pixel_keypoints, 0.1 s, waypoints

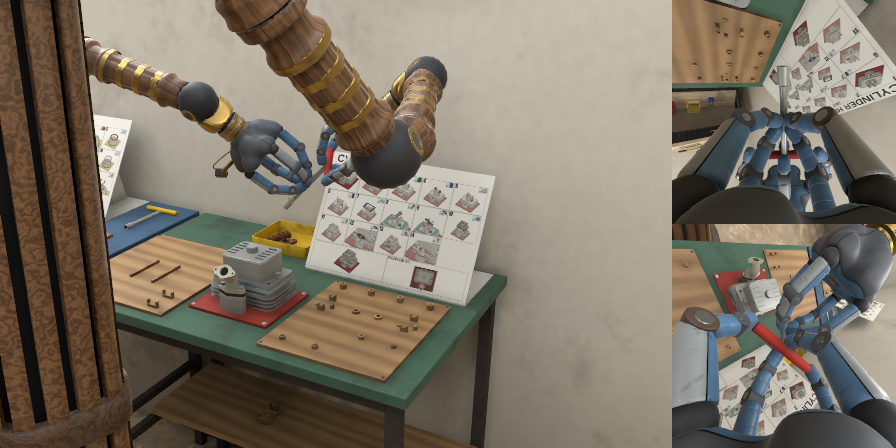R -13 -130 1691, -68 57 46, 5 -59 80, 104, tips 0 -61 178, 15 0 178, 0 62 178, -13 0 178. L -72 -94 1721, 75 56 36, -43 -1 90, 5, tips 0 12 176, 13 -3 176, 2 -13 176, -12 3 176. Base. Camera 807, 0 -93 -36

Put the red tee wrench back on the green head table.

R532355499491431498495384501t500498500i502500499m500502500r498500499 L424386500465435498468434502t500485490i478503485m498522485r522497485 B499500500
